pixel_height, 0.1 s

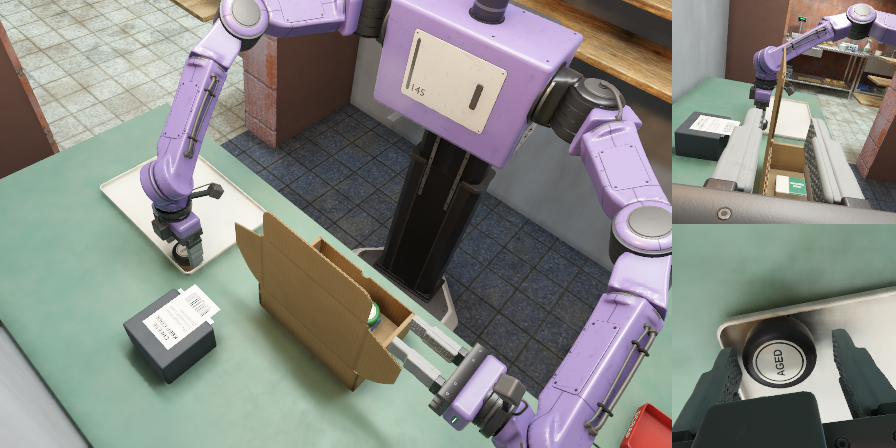R -237 854 608, 0 100 0, -73 0 68, 75. L 161 594 296, -74 0 67, 67 0 74, 35. Base. Camera 886, 8 77 63, 99 -10 0

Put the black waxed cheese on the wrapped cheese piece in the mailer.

R180243032500500500500 L408336293 B500500500
